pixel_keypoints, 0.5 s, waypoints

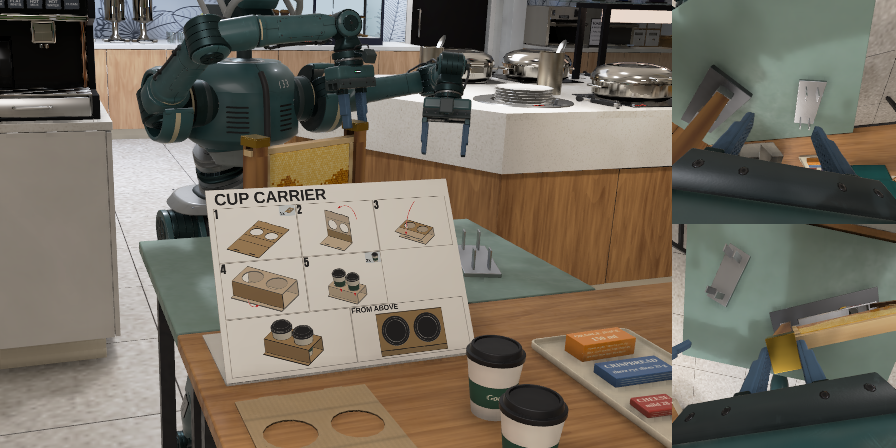R 41 -222 1789, 11 99 12, -72 16 -68, 36. L 251 -173 1916, -11 98 -16, 98 8 -17, 80. Base. Camera 572, 3 -96 -27

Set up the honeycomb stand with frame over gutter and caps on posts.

R511273501524355500511358504 L610315500627391500585387500 B500500500
